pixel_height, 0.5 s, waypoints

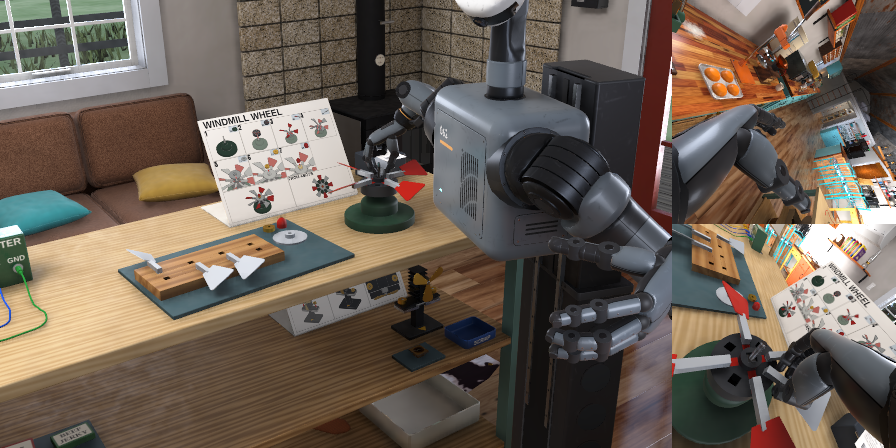R 103 644 1967, -2 100 0, -99 -2 14, 18, tips 16 29 124, 25 65 124, 6 64 125, -13 41 62. L 223 364 709, -98 1 22, 21 -34 92, 96, tips 17 13 122, 29 -106 124, 6 -107 125, -18 -107 121. Base. Camera 772, -1 38 93, 100 3 0

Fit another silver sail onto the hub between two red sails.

R376157161504499501505t501498500i500503501m500503500r500500504 L560283408 B500500500
